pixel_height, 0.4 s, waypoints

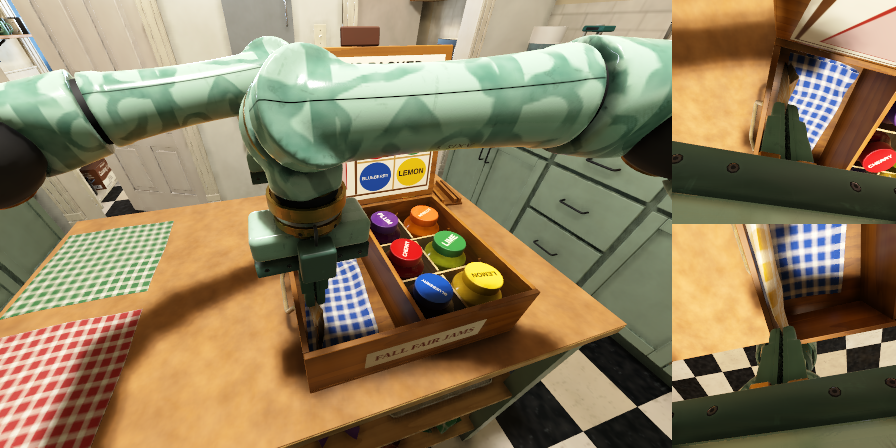R -27 263 196, -1 100 1, 96 0 27, 2. L -80 266 378, -1 100 1, 96 0 28, 2. Base. Head 0 38. Camera 439, 0 62 79, 100 0 0

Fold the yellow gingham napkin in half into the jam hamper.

R313298166500500500498 L291213164500500500498 B500500500 E501500
